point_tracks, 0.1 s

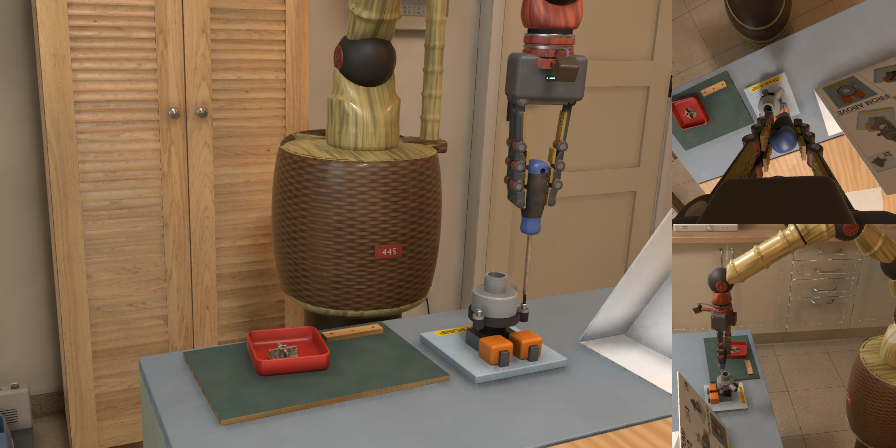R 267 -46 991, -3 96 27, 100 1 7, 32. Base. Camera 445, 2 -97 -26
0: (542.0, 99.2, 0.959)
1: (514.0, 188.6, 0.989)
2: (551.5, 189.2, 0.993)
base: (0.000, 0.000, 0.000)

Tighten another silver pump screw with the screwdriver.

0: (542.1, 102.5, 0.960)
1: (517.6, 191.4, 0.993)
2: (548.4, 192.7, 0.991)
